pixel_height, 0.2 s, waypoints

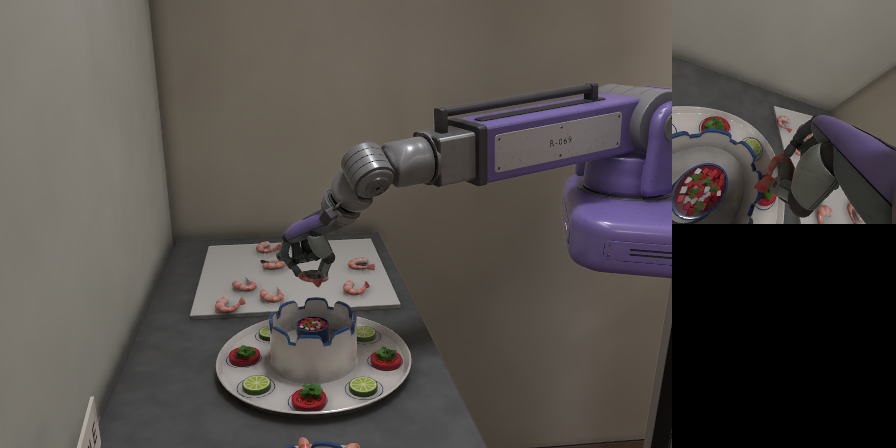R -56 419 975, 0 100 1, -84 0 54, 0, tips 17 37 103, 18 62 104, 7 32 73, -8 30 66, -17 31 59. Base. Camera 532, 0 31 95, 100 1 0

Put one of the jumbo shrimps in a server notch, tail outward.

R299295113498481500500t500504498i501497499m500500500r500500499l502500501
